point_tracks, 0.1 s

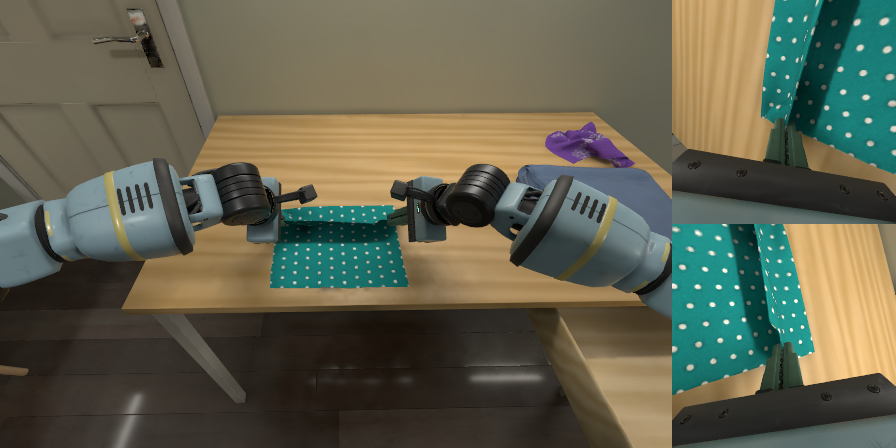R 120 -10 630, -41 15 90, -1 -99 16, 2. L -118 -7 631, 8 16 98, 1 99 -17, 2. Base. Head 0 47. Camera 1281, 0 -68 -73
0: (433.8, 206.8, 0.522)
1: (393.2, 223.5, 0.628)
2: (392.8, 213.1, 0.632)
10: (259.7, 207.5, 0.513)
11: (278.2, 225.0, 0.629)
12: (278.4, 214.7, 0.633)
base: (0.000, 0.000, 0.000)
head: (0.000, 0.821)

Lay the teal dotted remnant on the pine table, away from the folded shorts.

0: (432.1, 218.7, 0.524)
1: (392.8, 228.9, 0.633)
2: (392.5, 218.9, 0.635)
10: (261.1, 219.2, 0.516)
11: (278.8, 229.7, 0.635)
12: (278.9, 220.0, 0.637)
head: (-0.001, 0.818)
